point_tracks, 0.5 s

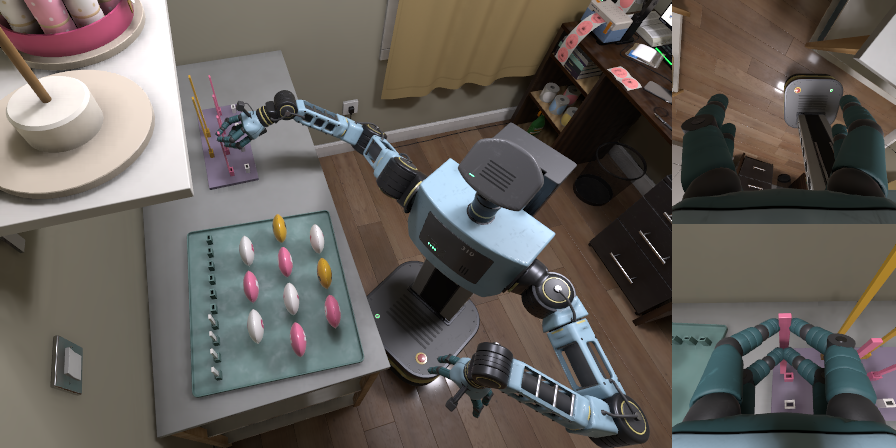R -345 -262 1265, -89 42 21, -27 -83 49, 6, tips 19 -10 131, 19 12 132, -19 5 130, -19 -6 130. L 290 383 969, -3 51 86, -70 -63 35, 112, tips 19 66 131, 19 -66 131, -19 -66 131, -19 66 131. Base. Camera 1157, 3 -52 -86
0: (256.2, 120.1, 1.240)
1: (224.0, 141.3, 1.259)
2: (222.8, 135.1, 1.272)
3: (0.019, -0.010, 0.131)
4: (0.019, 0.012, 0.132)
5: (-0.019, 0.005, 0.130)
6: (-0.019, -0.006, 0.130)
10: (474.0, 374.7, 0.866)
11: (435.8, 363.9, 0.992)
12: (480.4, 406.5, 0.946)
13: (0.019, 0.066, 0.131)
14: (0.019, -0.066, 0.131)
15: (-0.019, -0.066, 0.131)
16: (-0.019, 0.066, 0.131)
base: (0.000, 0.000, 0.000)

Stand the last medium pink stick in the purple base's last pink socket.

0: (256.4, 119.9, 1.242)
1: (224.0, 140.3, 1.261)
2: (223.0, 135.6, 1.271)
3: (0.019, 0.001, 0.126)
4: (0.019, -0.008, 0.122)
5: (-0.019, -0.010, 0.123)
6: (-0.019, 0.009, 0.123)
10: (473.9, 374.9, 0.866)
11: (435.8, 363.9, 0.992)
12: (480.3, 406.5, 0.946)
